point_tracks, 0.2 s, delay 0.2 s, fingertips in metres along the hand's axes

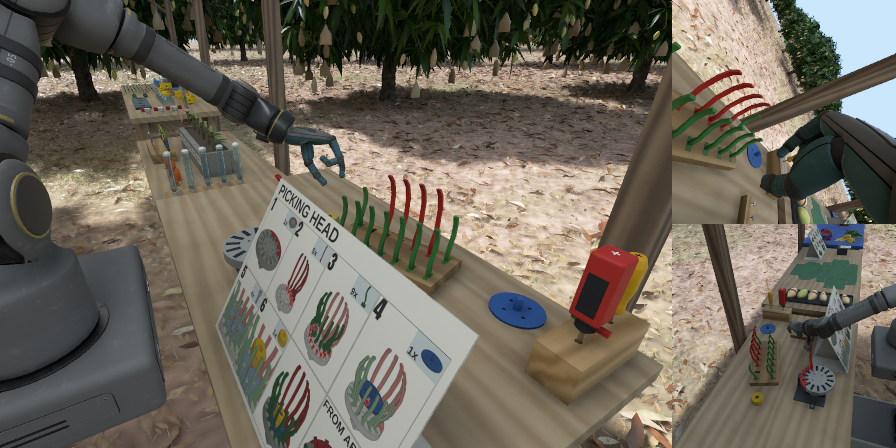R -8 -94 710, 38 91 18, 92 -39 3, 14, tips 13 20 105, 12 58 106, 6 36 62. Base. Camera 479, 0 -89 -46
0: (306.7, 115.9, 0.688)
1: (322.8, 178.4, 0.709)
2: (339.0, 171.6, 0.710)
3 thumb: (0.013, 0.020, 0.105)
4 index: (0.012, 0.058, 0.106)
5 middle: (0.006, 0.036, 0.062)
base: (0.000, 0.000, 0.000)

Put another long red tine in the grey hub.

0: (330.8, 113.1, 0.695)
1: (346.4, 174.9, 0.719)
2: (362.4, 168.0, 0.721)
4 index: (0.013, 0.058, 0.106)
5 middle: (0.005, 0.036, 0.062)
